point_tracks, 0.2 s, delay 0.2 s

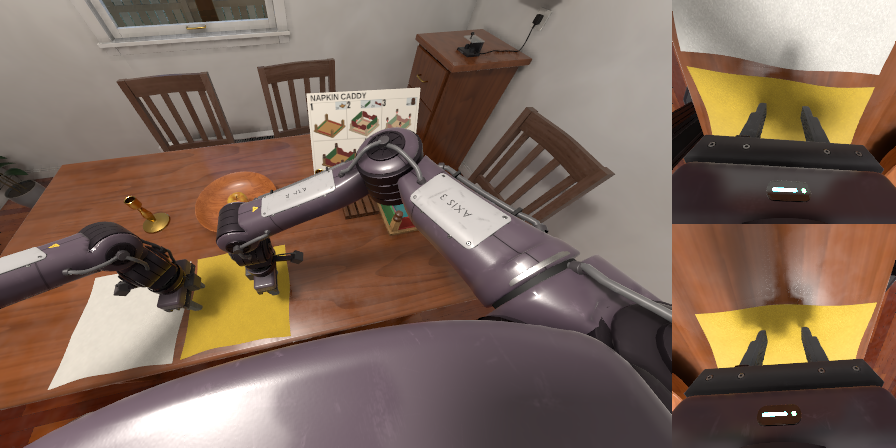R -177 167 644, 0 56 83, 20 81 -54, 49. L -382 200 621, 0 56 83, -20 -81 54, 50. Base. Head -12 56. Camera 670, 0 -56 -83
0: (262.1, 264.1, 0.544)
1: (272.7, 269.8, 0.663)
2: (274.0, 292.7, 0.625)
10: (170.8, 280.4, 0.521)
11: (198.7, 283.2, 0.640)
12: (195.4, 308.1, 0.602)
base: (0.000, 0.000, 0.000)
head: (-0.208, 0.976)

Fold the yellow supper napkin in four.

0: (264.4, 267.7, 0.561)
1: (274.4, 272.6, 0.680)
2: (275.7, 295.2, 0.642)
10: (175.9, 283.7, 0.538)
11: (202.1, 285.8, 0.657)
12: (199.1, 310.2, 0.619)
